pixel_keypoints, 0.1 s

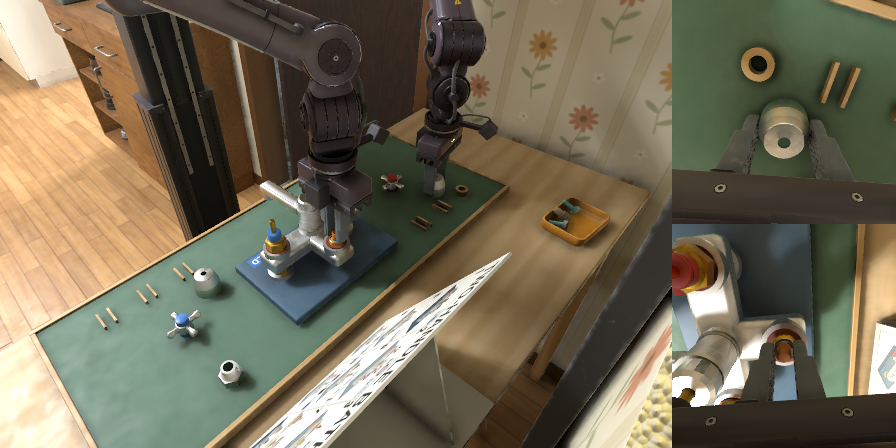R 0 11 697, 3 75 66, 70 46 -55, 15. L 208 -89 911, 4 75 66, -58 56 -60, 43. Base. Camera 580, -4 -75 -66

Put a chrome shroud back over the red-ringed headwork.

R497417501489498507511521495 L604360500591445503602427497 B500500500
